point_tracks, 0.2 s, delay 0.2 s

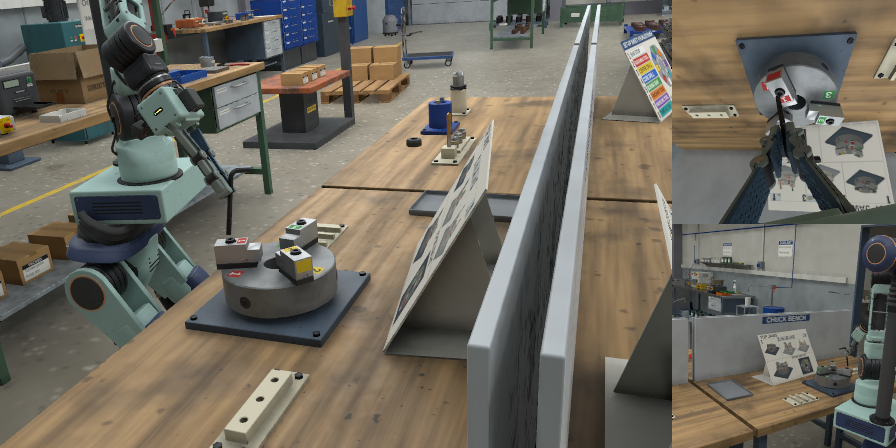R -193 -65 1113, 56 83 2, 22 -17 96, 7. Base. Camera 540, -7 -93 -35
0: (181.4, 125.9, 1.110)
1: (218.3, 185.5, 1.100)
2: (224.4, 183.7, 1.126)
base: (0.000, 0.000, 0.000)

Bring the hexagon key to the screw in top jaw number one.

0: (182.5, 127.1, 1.113)
1: (219.7, 186.5, 1.105)
2: (224.4, 185.1, 1.124)
